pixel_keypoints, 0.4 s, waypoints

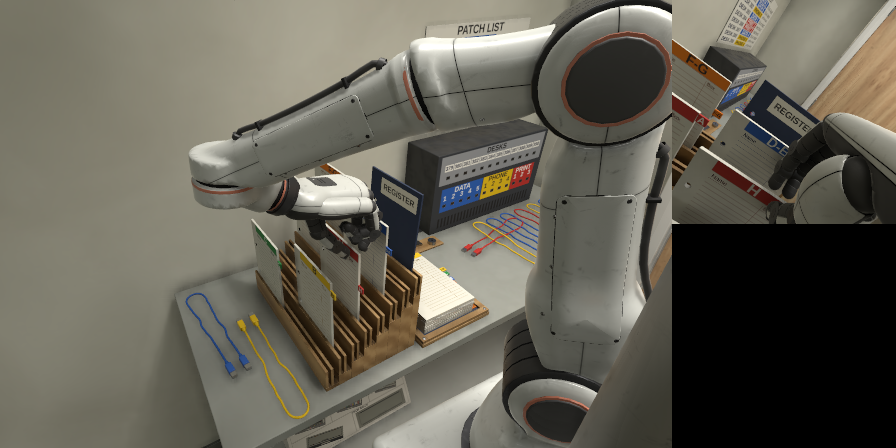R 27 37 727, 29 72 64, 81 -54 24, 13, tips 21 49 177, 33 83 178, 9 84 178, -14 57 94, -31 56 84. Base. Camera 705, -1 -85 -53

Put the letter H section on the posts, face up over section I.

R494465510509543511517533507t500506500i500493500m500493500r500500500l501500499
